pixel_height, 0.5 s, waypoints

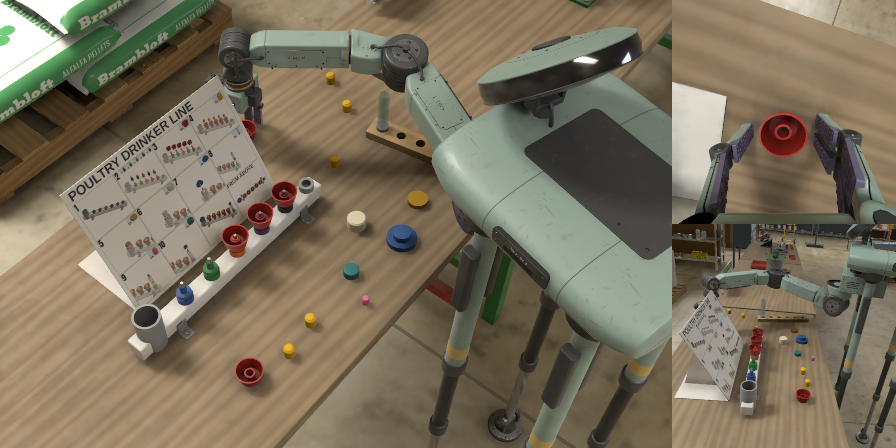R -213 1501 1434, 0 100 0, 41 0 91, 76. Base. Camera 1528, 0 79 61, 100 0 0

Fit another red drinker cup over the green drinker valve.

R244128026500500500469
